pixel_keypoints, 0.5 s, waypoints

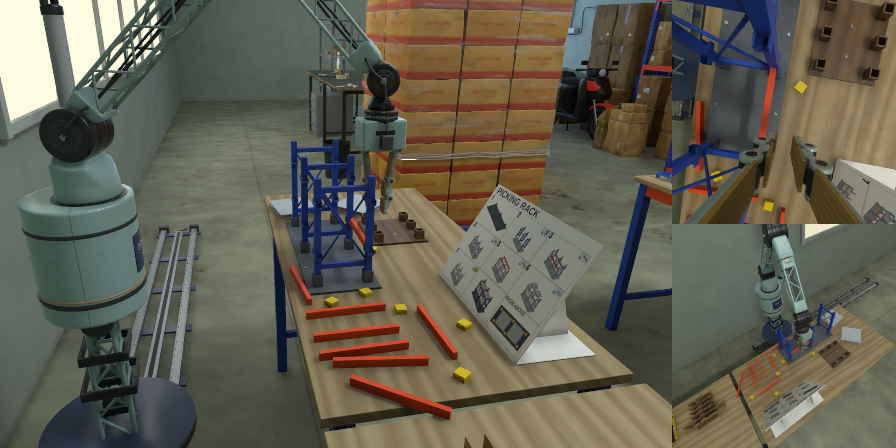R 115 -53 1389, -1 93 37, 97 -8 23, 24. Base. Camera 658, 1 -93 -37

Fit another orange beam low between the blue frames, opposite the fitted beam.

R568412420556480422572478424 B500500500
